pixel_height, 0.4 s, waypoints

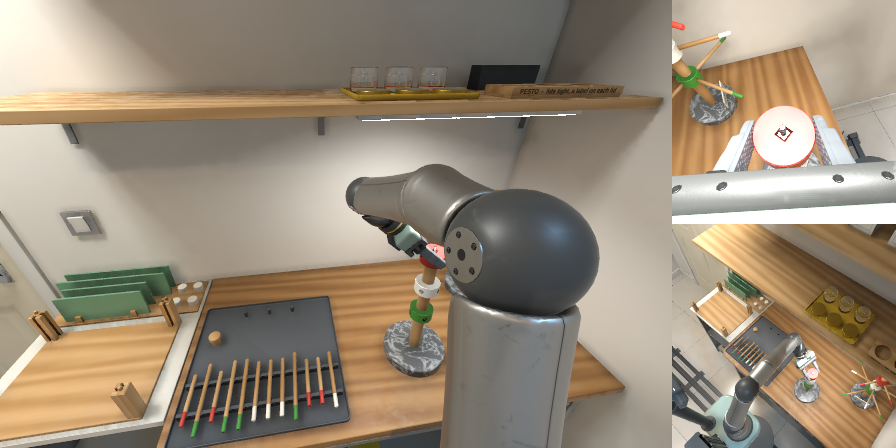R 229 378 507, 77 64 -3, -4 0 -100, 58. Base. Head -9 30. Camera 725, 0 51 86, 100 0 0

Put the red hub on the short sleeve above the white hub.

R435253347500500500520 B500500500
